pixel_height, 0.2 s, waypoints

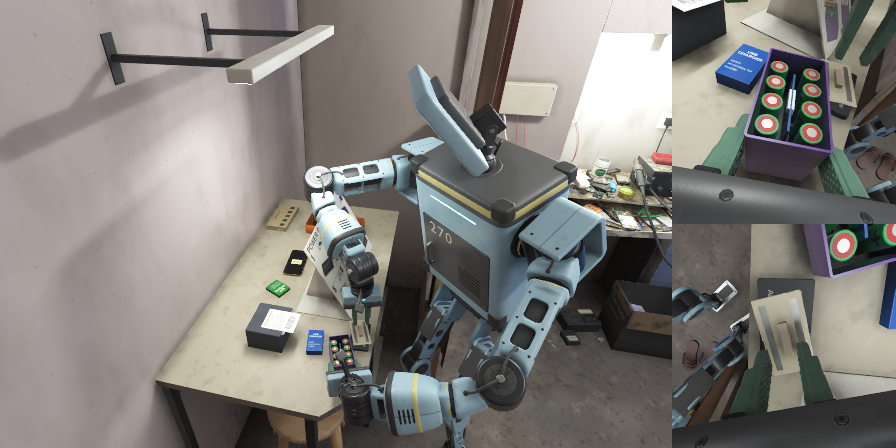R 71 910 852, 1 100 -1, -99 1 -10, 26. L 14 930 702, -14 50 86, 99 1 15, 59. Base. Camera 973, 0 55 84, 100 1 0

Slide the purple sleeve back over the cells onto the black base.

R359319064 L342366039500500500491 B500500500
